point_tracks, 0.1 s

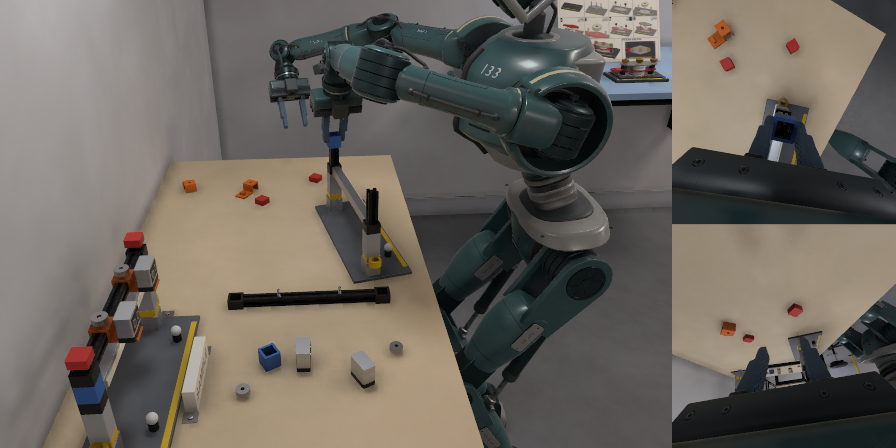R -113 -282 1650, 18 97 -16, 96 -14 23, 44. L -5 -209 1401, -6 71 70, 96 -14 23, 28. Base. Camera 734, -1 -86 -51
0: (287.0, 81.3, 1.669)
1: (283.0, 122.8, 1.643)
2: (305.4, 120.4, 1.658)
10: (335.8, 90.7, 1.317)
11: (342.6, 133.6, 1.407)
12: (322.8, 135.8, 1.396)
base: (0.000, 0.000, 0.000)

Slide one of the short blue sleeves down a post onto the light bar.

0: (287.0, 81.3, 1.669)
1: (283.0, 122.7, 1.643)
2: (305.4, 120.3, 1.657)
10: (336.4, 103.7, 1.333)
11: (337.3, 145.9, 1.419)
12: (329.1, 146.9, 1.415)
